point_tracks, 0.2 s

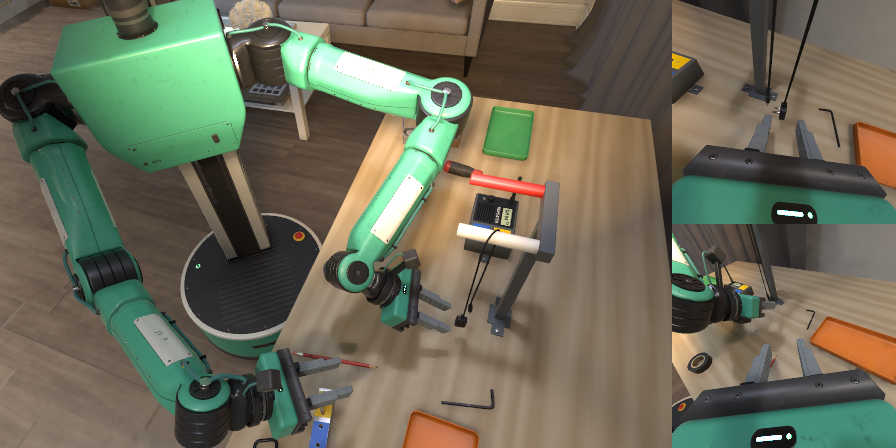R 2 245 646, 87 -3 50, 37 70 -61, 38. L 202 175 770, 86 44 27, -20 76 -62, 36. Camera 1588, -9 -62 -78
0: (264.6, 394.7, 0.586)
1: (329.9, 360.4, 0.664)
2: (343.5, 394.2, 0.629)
10: (389.4, 290.0, 0.738)
11: (440.8, 328.8, 0.753)
12: (441.9, 302.1, 0.787)

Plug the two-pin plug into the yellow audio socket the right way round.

0: (264.6, 394.6, 0.586)
1: (329.9, 360.3, 0.664)
2: (343.5, 394.2, 0.629)
10: (391.3, 290.8, 0.743)
11: (442.4, 325.4, 0.762)
12: (443.2, 306.4, 0.787)
